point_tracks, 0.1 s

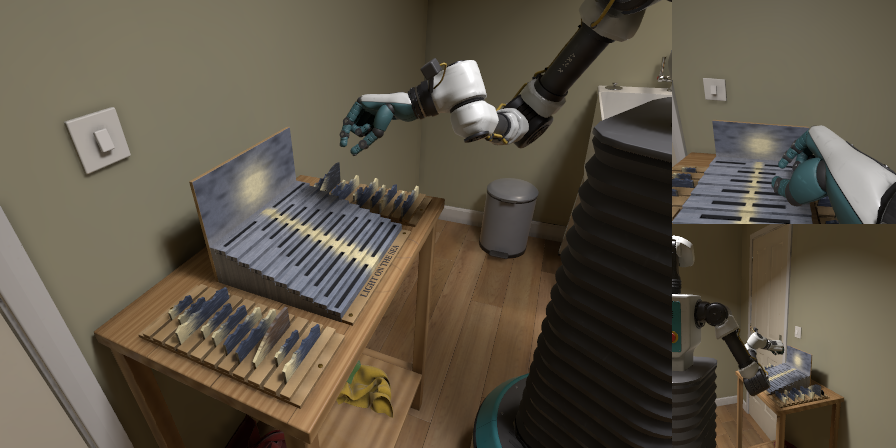R 28 -152 780, -58 80 19, -70 -60 39, 5, tips 15 33 125, 16 61 125, 6 44 75, -10 40 66, -21 39 60. Base. Camera 1354, -6 -85 -52
0: (387.2, 90.0, 0.758)
1: (354.3, 147.0, 0.775)
2: (345.1, 140.3, 0.785)
3: (0.015, 0.033, 0.125)
4: (0.016, 0.061, 0.125)
5: (0.006, 0.044, 0.075)
6: (-0.010, 0.040, 0.066)
7: (-0.021, 0.039, 0.060)
base: (0.000, 0.000, 0.000)

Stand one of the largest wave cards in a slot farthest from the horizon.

0: (387.1, 91.4, 0.764)
1: (355.6, 148.6, 0.786)
2: (346.4, 141.9, 0.796)
4: (0.016, 0.061, 0.126)
6: (-0.010, 0.041, 0.066)
